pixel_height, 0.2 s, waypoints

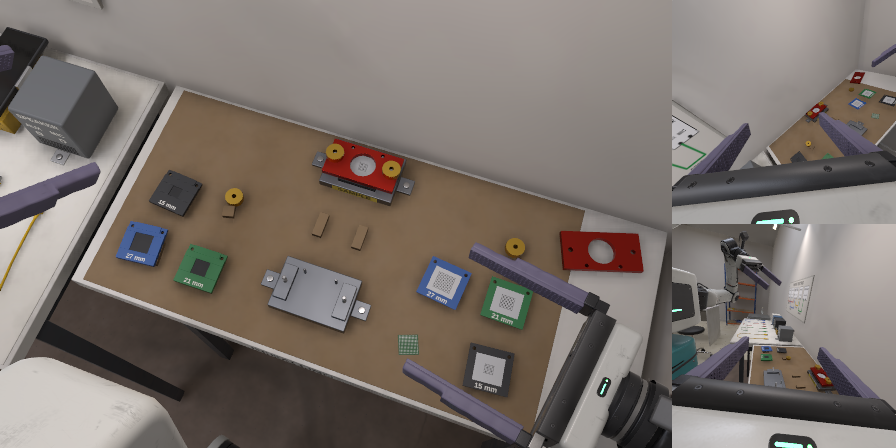R 90 616 158, -84 7 53, 53 1 85, 128. L -288 482 308, 60 50 63, 60 23 -76, 128. Camera 844, -4 92 38, 100 4 0

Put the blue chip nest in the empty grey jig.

L039117363500500500460
